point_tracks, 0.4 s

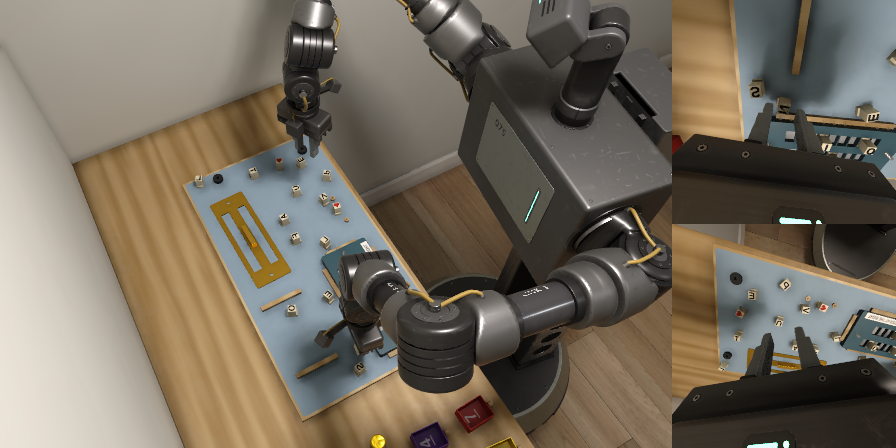R -66 -171 1385, 1 55 84, 82 47 -32, 31. L 48 238 1257, 1 54 84, -37 -78 50, 31. Base. Camera 2061, -1 -54 -84
0: (302.7, 108.6, 1.285)
1: (296.5, 141.4, 1.393)
2: (314.9, 151.2, 1.377)
10: (360.0, 316.2, 1.156)
11: (354.0, 329.7, 1.270)
12: (363.8, 351.7, 1.244)
base: (0.000, 0.000, 0.000)

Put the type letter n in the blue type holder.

0: (302.7, 108.4, 1.285)
1: (296.4, 141.3, 1.394)
2: (314.8, 151.1, 1.377)
10: (359.6, 319.8, 1.173)
11: (353.7, 333.3, 1.287)
12: (363.4, 355.0, 1.261)
base: (0.000, 0.000, -0.001)
